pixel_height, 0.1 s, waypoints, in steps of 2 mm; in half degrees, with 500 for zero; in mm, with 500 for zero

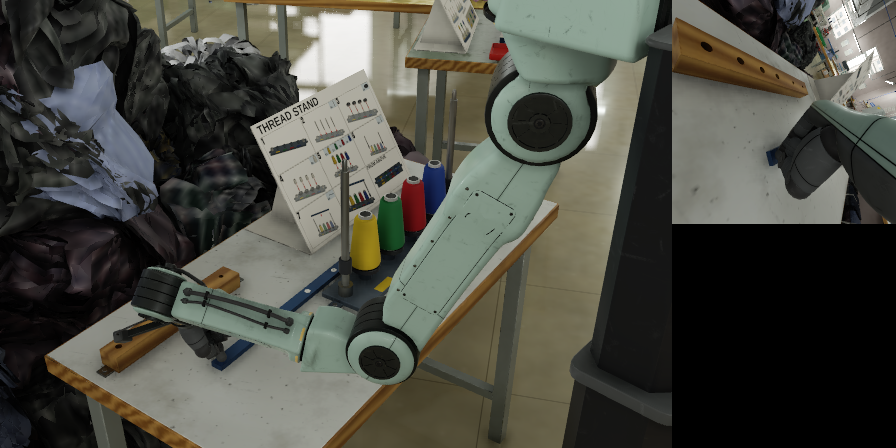R -212 911 1086, 34 94 2, -3 -1 100, 0, tips 27 53 97, 23 57 149, 8 52 90, -14 48 80. Camera 1695, -1 51 86, 100 1 0

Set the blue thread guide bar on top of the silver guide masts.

R212362390499500500500t500500500i500498499m500500500r500500500
